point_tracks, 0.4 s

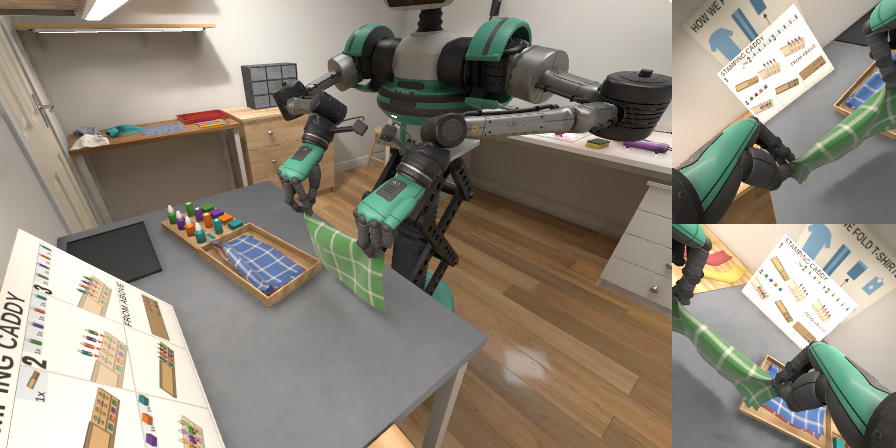R -66 -33 685, 4 87 48, -66 39 -64, 0, tips 15 42 123, 25 45 124, 4 47 123, -10 43 56, -22 42 51. L 63 43 547, -2 84 55, 84 -28 47, 0, tips 15 -34 125, 23 -48 125, 6 -46 125, -11 -43 56, -22 -42 51. Base. Camera 512, -2 -85 -52
0: (299.7, 154.6, 0.627)
1: (308.2, 206.5, 0.691)
2: (301.6, 209.7, 0.679)
3: (0.015, 0.042, 0.123)
4: (0.025, 0.045, 0.124)
5: (0.004, 0.047, 0.123)
6: (-0.010, 0.043, 0.056)
7: (-0.022, 0.042, 0.051)
10: (377.9, 186.2, 0.482)
11: (375.5, 245.8, 0.552)
12: (366.6, 249.5, 0.543)
13: (0.015, -0.034, 0.125)
14: (0.023, -0.048, 0.125)
15: (0.006, -0.046, 0.125)
16: (-0.011, -0.043, 0.056)
17: (-0.022, -0.042, 0.051)
base: (0.000, 0.000, 0.000)

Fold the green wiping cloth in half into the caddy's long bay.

0: (281.8, 148.6, 0.653)
1: (292.0, 199.0, 0.718)
2: (285.6, 202.1, 0.705)
3: (0.019, 0.063, 0.112)
4: (0.019, 0.034, 0.119)
5: (0.005, 0.038, 0.118)
6: (-0.011, 0.043, 0.056)
7: (-0.022, 0.041, 0.051)
10: (355.5, 175.5, 0.514)
11: (355.8, 233.2, 0.584)
12: (347.3, 236.6, 0.574)
13: (0.018, -0.064, 0.112)
14: (0.019, -0.033, 0.118)
15: (0.005, -0.034, 0.118)
16: (-0.011, -0.042, 0.056)
17: (-0.021, -0.041, 0.051)
